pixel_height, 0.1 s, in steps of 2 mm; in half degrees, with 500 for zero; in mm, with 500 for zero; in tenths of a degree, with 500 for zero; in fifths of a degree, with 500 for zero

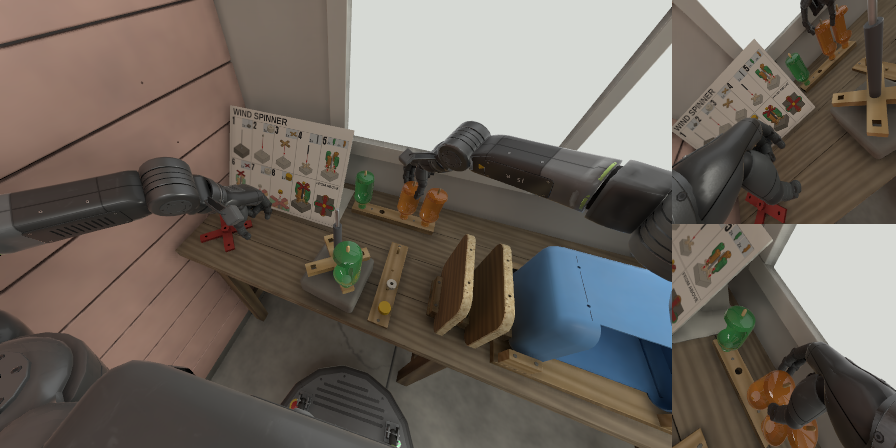R 211 460 504, 0 100 0, -14 0 99, 48, tips 15 14 124, 23 77 125, 6 77 125, -10 41 58, -22 41 52. L -193 444 359, -1 100 0, -51 0 -86, 35, tips 15 -12 124, 15 -81 125, 6 -44 74, -10 -40 66, -22 -39 59. Base. Head 16 48. Camera 1366, -1 78 63, 100 1 0

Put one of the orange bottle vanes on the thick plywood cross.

R414180467500499500485t501515498i499494499m500493498r499501499l500501499 L256224461t500500500i500500500m500500500r500500499l500500500 B500500500
